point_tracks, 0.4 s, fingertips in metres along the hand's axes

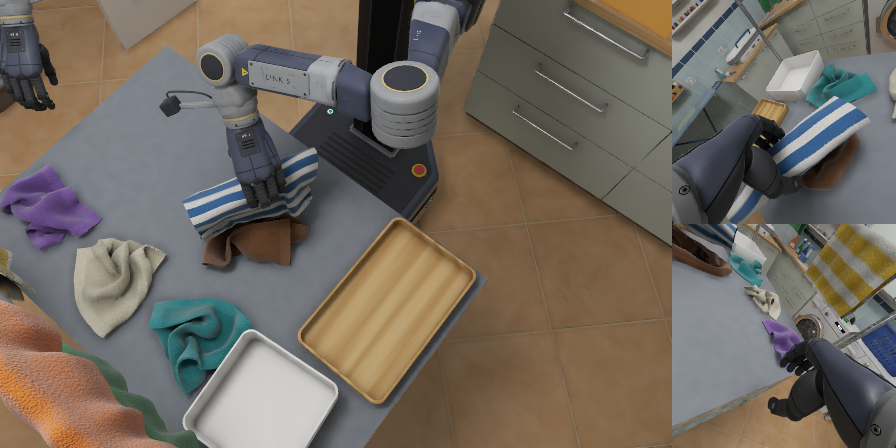R -578 -268 1171, 1 50 87, 6 86 -50, 50, tips 15 15 125, 21 79 125, 4 79 126, -12 80 122, -27 82 109. L -150 -67 1039, 1 40 92, -31 -87 38, 52, tips 16 -11 124, 21 -78 125, 4 -77 126, -13 -74 122, -28 -73 110. Base. Camera 1099, 0 -37 -93
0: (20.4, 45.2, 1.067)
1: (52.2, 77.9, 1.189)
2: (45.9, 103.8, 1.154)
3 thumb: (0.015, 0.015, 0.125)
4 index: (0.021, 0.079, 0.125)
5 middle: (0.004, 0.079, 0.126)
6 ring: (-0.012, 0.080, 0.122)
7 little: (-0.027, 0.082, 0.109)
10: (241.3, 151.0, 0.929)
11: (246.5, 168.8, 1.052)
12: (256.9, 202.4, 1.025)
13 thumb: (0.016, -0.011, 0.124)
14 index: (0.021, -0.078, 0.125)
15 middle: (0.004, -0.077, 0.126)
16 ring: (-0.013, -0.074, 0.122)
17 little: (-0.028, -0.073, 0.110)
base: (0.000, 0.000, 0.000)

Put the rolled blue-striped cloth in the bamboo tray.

0: (20.5, 45.3, 1.067)
1: (52.2, 78.1, 1.188)
2: (46.0, 103.7, 1.154)
4 index: (0.021, 0.080, 0.126)
7 little: (-0.027, 0.081, 0.109)
10: (268.7, 169.7, 0.923)
11: (269.4, 189.9, 1.043)
12: (284.0, 214.9, 1.023)
13 thumb: (0.017, -0.031, 0.122)
14 index: (0.021, -0.067, 0.124)
15 middle: (0.004, -0.071, 0.124)
16 ring: (-0.013, -0.071, 0.122)
17 little: (-0.028, -0.074, 0.110)
